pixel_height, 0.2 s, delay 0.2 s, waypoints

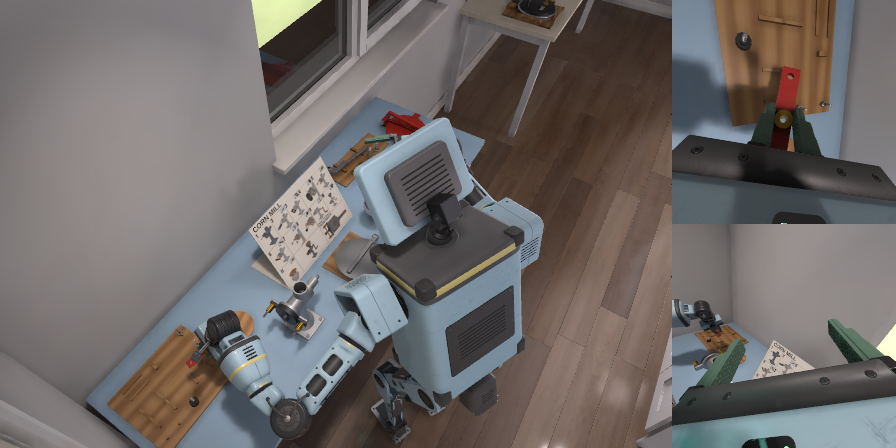R 91 1008 1000, -99 7 -9, -11 -41 90, 110. L -422 1406 578, -46 89 1, -62 -33 71, 23. Base. Camera 1561, -1 80 60, 100 1 0

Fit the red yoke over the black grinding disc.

R370159553 L212345186528520505477 B500500500
